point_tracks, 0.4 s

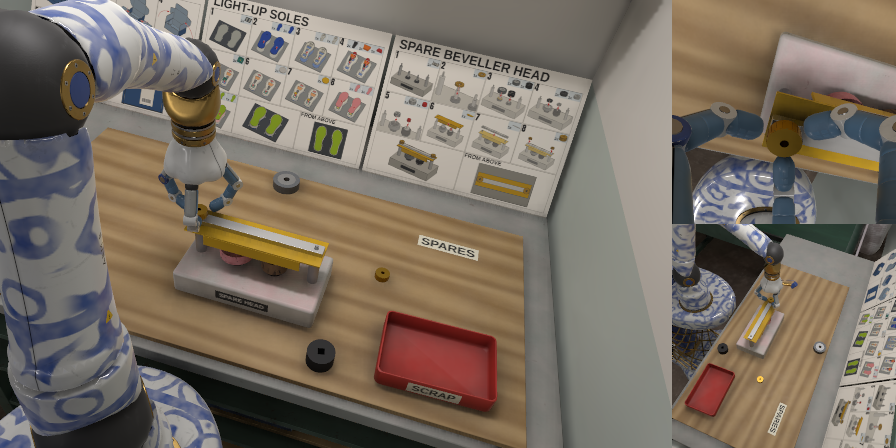R -218 -16 843, -13 73 67, 87 41 -28, 34, tips 0 -26 133, 22 13 132, -22 12 132. Base. Camera 721, 13 -73 -67
0: (194.4, 151.5, 0.762)
1: (184.7, 206.2, 0.851)
2: (211.9, 220.0, 0.836)
3: (0.000, -0.026, 0.133)
4: (0.022, 0.013, 0.132)
5: (-0.022, 0.012, 0.132)
base: (0.000, 0.000, 0.000)

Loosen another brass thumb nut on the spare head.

0: (194.4, 151.7, 0.762)
1: (194.9, 204.2, 0.857)
2: (201.5, 222.3, 0.829)
3: (0.000, -0.020, 0.133)
4: (0.018, 0.011, 0.133)
5: (-0.018, 0.010, 0.133)
